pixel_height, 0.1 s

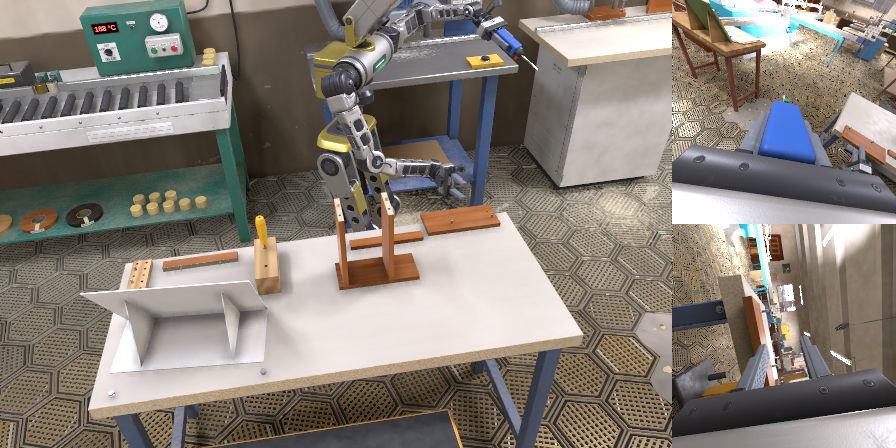R 374 1143 1622, 36 -13 -92, 4 -99 15, 44. L 606 788 2061, 56 41 -72, -79 0 -62, 42. Base. Camera 1194, -4 62 79, 100 7 0

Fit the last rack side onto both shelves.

R462197021513519494500 L508042406500500500490 B500500500
